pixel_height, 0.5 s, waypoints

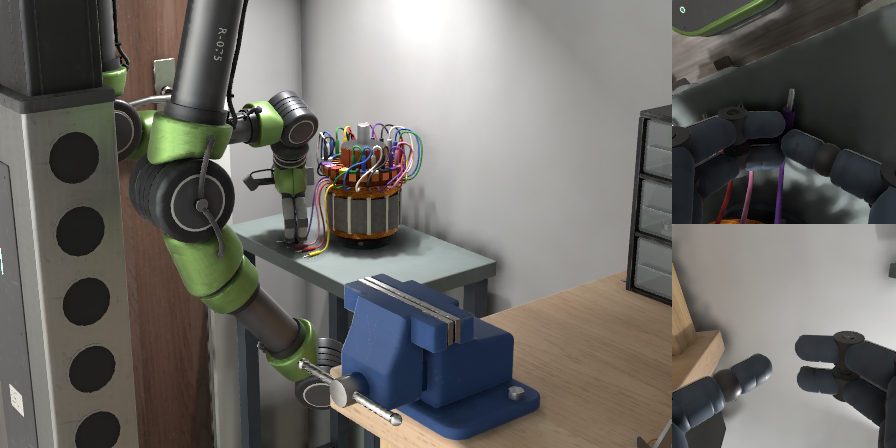R 192 673 1459, 77 0 64, -64 -1 77, 14, tips 0 -16 130, 12 15 131, -12 15 131. L -80 669 1897, 5 98 -18, -15 19 97, 0, tips 0 7 129, 12 -8 131, -12 -6 130. Base. Camera 672, 0 32 95, 100 1 0

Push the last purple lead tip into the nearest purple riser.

R474345000t500500500i500500500m500500500 L294241003t500492496i500508495m500506496 B500500500
